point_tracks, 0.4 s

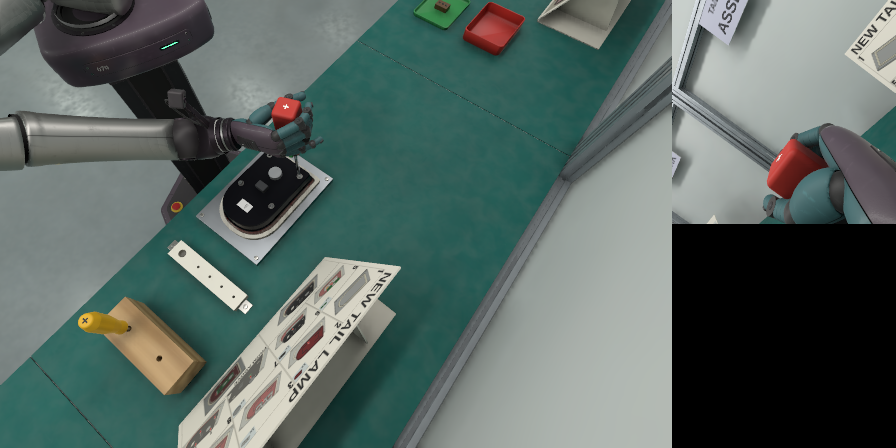R -55 -209 625, 79 -61 11, 59 69 -41, 11, tips 18 29 125, 24 63 120, 5 48 112, -13 47 110, -34 89 109. Base. Camera 753, 0 -39 -92
0: (248.2, 143.9, 0.612)
1: (298.8, 99.4, 0.632)
2: (308.7, 109.2, 0.619)
3: (0.018, 0.029, 0.125)
4: (0.024, 0.063, 0.120)
5: (0.005, 0.048, 0.112)
6: (-0.013, 0.047, 0.110)
7: (-0.034, 0.089, 0.109)
base: (0.000, 0.000, 0.000)

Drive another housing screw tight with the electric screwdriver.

0: (249.7, 147.2, 0.621)
1: (301.2, 105.0, 0.639)
2: (307.4, 111.3, 0.631)
3: (0.018, 0.054, 0.119)
4: (0.024, 0.054, 0.118)
5: (0.005, 0.041, 0.106)
6: (-0.010, 0.041, 0.105)
7: (-0.033, 0.089, 0.109)
